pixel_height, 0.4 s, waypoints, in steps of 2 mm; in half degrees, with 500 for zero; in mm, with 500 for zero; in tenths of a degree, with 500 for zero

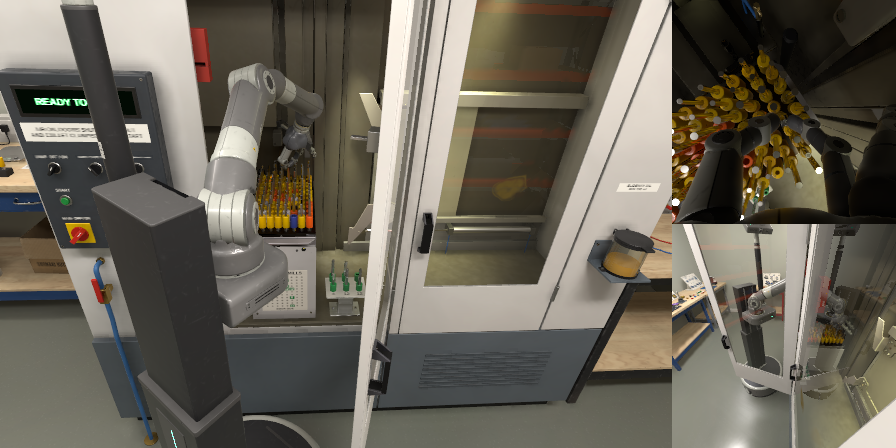R -169 605 1495, -30 91 28, 56 -6 83, 8, tips 0 -18 176, 30 124 157, 0 14 179, -30 124 157. Base. Camera 1717, 2 51 86, 100 -3 0

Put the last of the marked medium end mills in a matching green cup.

R288161560500500500492t500513494i500488509m500479490r500488510 B500500500
